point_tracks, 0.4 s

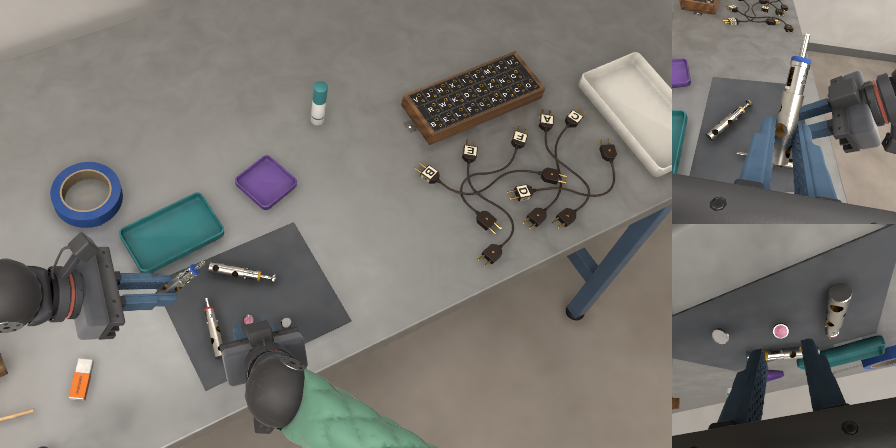R -125 158 1258, -26 -26 93, -96 21 -21, 30. L -231 90 1137, 81 2 59, 31 84 -45, 16. Camera 1227, 8 -50 -86
0: (266.0, 362.1, 1.147)
1: (267.5, 325.2, 1.264)
2: (234.6, 332.9, 1.253)
10: (74.7, 292.5, 1.066)
11: (166.0, 301.7, 1.129)
12: (160.2, 278.3, 1.145)

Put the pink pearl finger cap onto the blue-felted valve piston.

0: (261.6, 355.7, 1.172)
1: (264.6, 320.0, 1.288)
2: (234.1, 326.2, 1.279)
10: (74.8, 292.2, 1.066)
11: (164.8, 296.1, 1.132)
12: (161.6, 283.1, 1.141)
